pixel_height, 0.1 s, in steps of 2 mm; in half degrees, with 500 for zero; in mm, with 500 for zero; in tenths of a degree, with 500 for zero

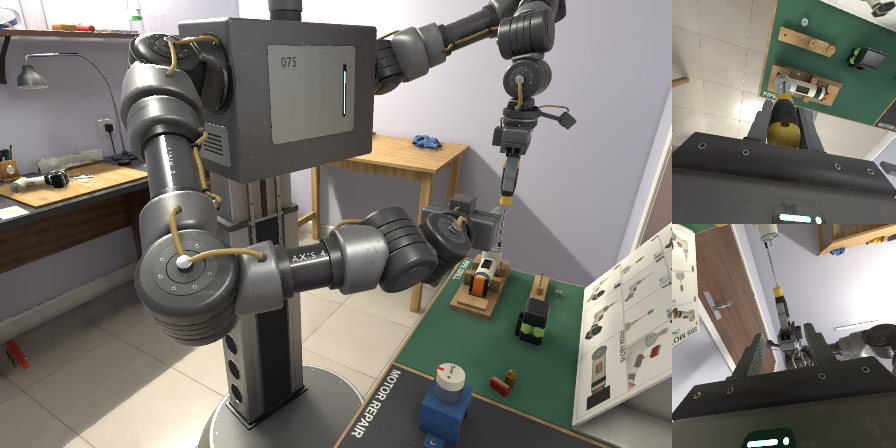R 246 257 665, 55 6 83, -84 0 55, 54. L 369 259 833, 1 100 0, -47 1 -88, 32. Base. Camera 1291, 0 39 92, 100 -1 0

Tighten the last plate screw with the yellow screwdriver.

R476209517 L508183515500559501490
